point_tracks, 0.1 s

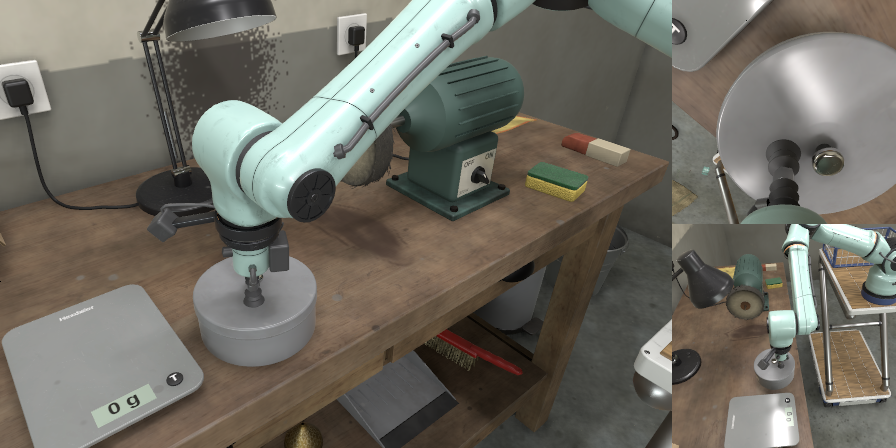R -97 93 606, -4 83 56, -22 -55 80, 40. Camera 463, 1 -85 -53
0: (247.4, 216.4, 0.539)
1: (255.0, 319.3, 0.581)
2: (250.4, 285.0, 0.630)

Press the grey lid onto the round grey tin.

0: (248.9, 216.1, 0.538)
1: (255.8, 319.2, 0.581)
2: (250.8, 284.9, 0.629)
